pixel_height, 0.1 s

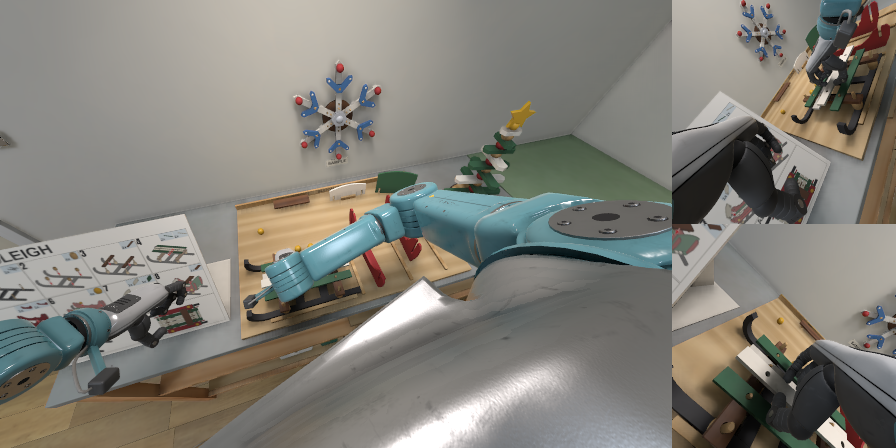R -122 568 259, 2 100 -4, -30 4 95, 9, tips 18 30 107, 18 63 108, 6 44 63. L -337 486 134, 1 100 0, -18 0 -98, 27, tips 16 -18 107, 16 -76 108, 6 -43 74. Base. Head -35 52. Camera 653, 0 79 62, 100 0 0

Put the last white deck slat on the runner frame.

R290278079500500500491t500508496i501491496m500500500 L173316166t500500501i499500500m500500500 B500500500
